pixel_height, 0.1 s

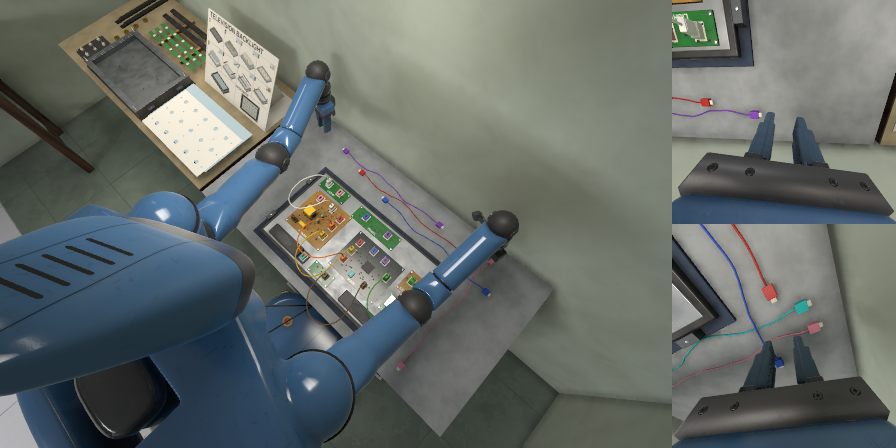R 402 1074 332, 7 99 -10, 87 -1 50, 28. L -100 1036 843, 1 99 -11, -55 10 83, 28. Base. Camera 1155, -5 92 39, 100 6 0

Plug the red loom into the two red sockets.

R481257080498499499500 L324125117501498502500 B500500500
